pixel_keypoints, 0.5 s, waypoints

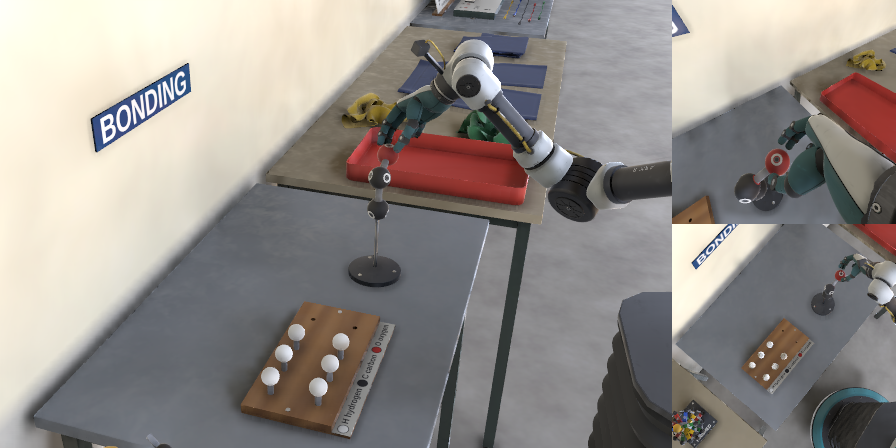R 112 -161 1469, -48 88 6, -36 -25 90, 46, tips 15 17 124, 24 78 126, 6 77 125, -10 40 66, -21 39 59. Base. Camera 823, 2 -88 -48

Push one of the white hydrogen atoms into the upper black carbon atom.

R570280463554367462536361448t500507499i499494499m500495499r500501499l500501500 B500500500
